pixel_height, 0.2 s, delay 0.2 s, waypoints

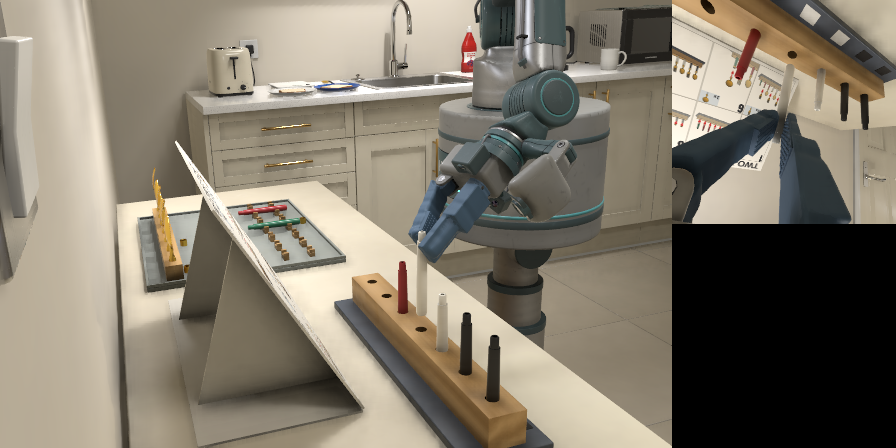R 102 278 774, -65 62 -45, 55 -3 -83, 9. Base. Camera 444, -1 30 95, 100 4 0

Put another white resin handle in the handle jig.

R428249162500500500491 B500500500
